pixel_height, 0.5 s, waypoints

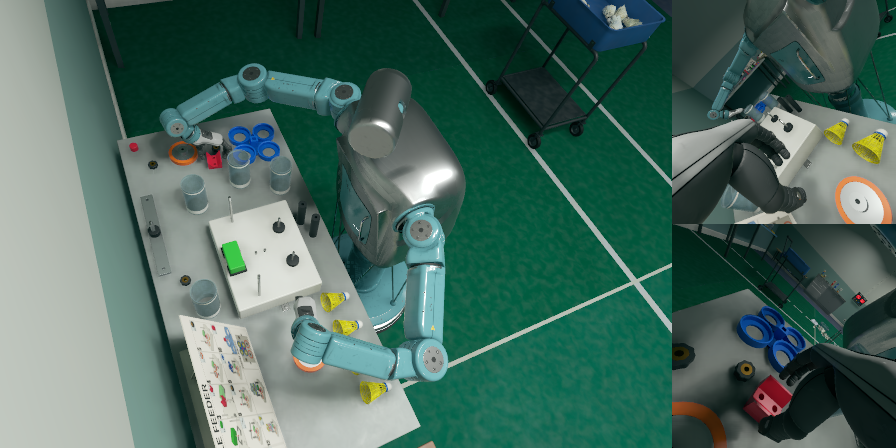R -259 1286 1030, 0 100 0, 96 0 28, 58, tips 15 10 125, 21 83 125, 4 84 125. L 71 1109 377, 0 100 0, 15 0 -99, 44, tips 15 -17 124, 21 -76 125, 4 -76 125. Base. Camera 1330, 11 85 52, 99 -13 0

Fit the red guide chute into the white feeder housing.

R213157026500500500484t500509500i500491500m500491500 L304322221500500500499t500500500i500500500m500500500 B500500500
